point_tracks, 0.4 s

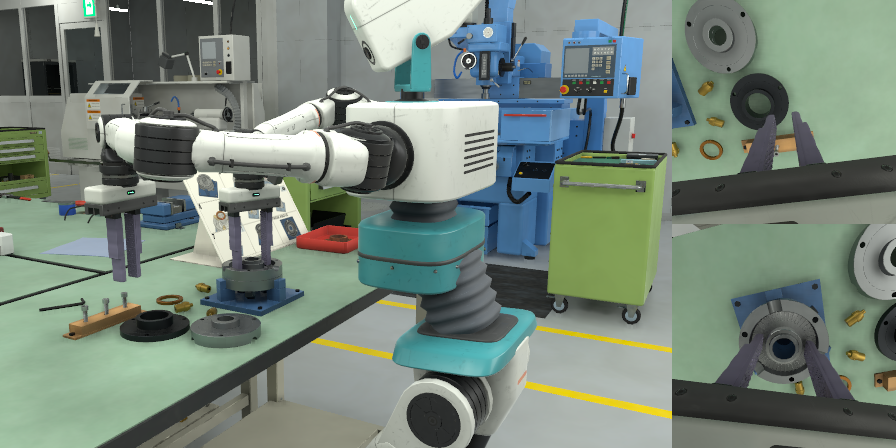R -185 83 1473, 0 98 20, -77 13 -62, 63. L -386 90 1238, 1 98 20, -50 17 -85, 25. Base. Camera 1256, 0 -98 -20
0: (249.3, 206.8, 1.449)
1: (266.7, 257.6, 1.499)
2: (234.6, 263.8, 1.447)
10: (121.6, 207.7, 1.215)
11: (116.7, 274.6, 1.219)
12: (135.1, 268.8, 1.257)
base: (0.000, 0.000, 0.000)

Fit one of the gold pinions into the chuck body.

0: (249.4, 201.1, 1.447)
1: (267.2, 252.1, 1.497)
2: (234.3, 258.3, 1.444)
10: (124.2, 207.1, 1.222)
11: (119.0, 273.6, 1.226)
12: (137.3, 268.0, 1.264)
